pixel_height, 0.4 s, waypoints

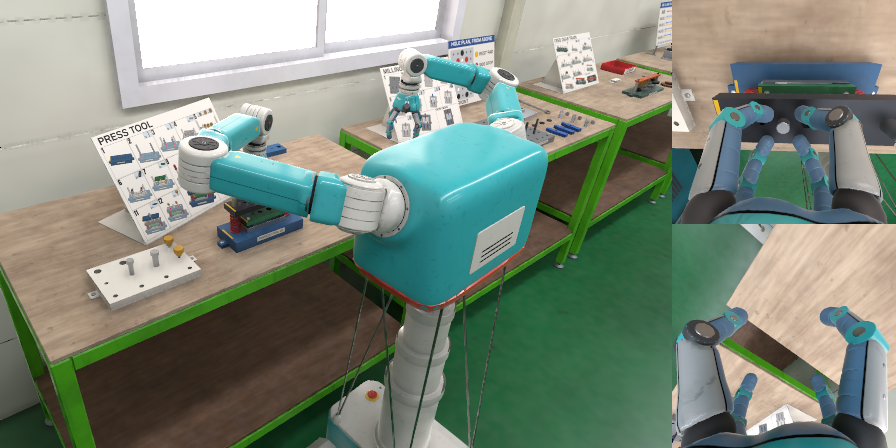R 250 587 1509, 1 100 0, -59 1 81, 94, tips 0 -53 123, 53 0 123, 0 54 123, -54 0 123. L -174 676 1206, -5 100 -1, 8 1 100, 35, tips 0 24 123, 23 0 123, 0 -25 123, -23 0 123. Base. Camera 801, 4 53 85, 100 -7 0

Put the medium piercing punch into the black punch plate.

R402131215500500500499t500500500i500500500m500500500r500500500 L246184164500500500499t500499500i500500500m500501500r499500501 B500500500
